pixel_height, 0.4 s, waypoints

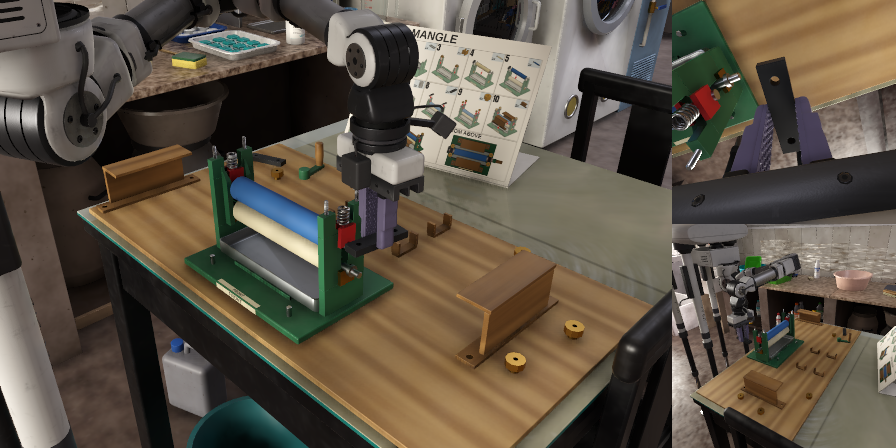R 51 416 713, 0 100 -1, 58 -1 -81, 21. Base. Camera 609, 0 49 87, 100 0 0

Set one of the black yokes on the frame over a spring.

R346173243500485501479 B500500500
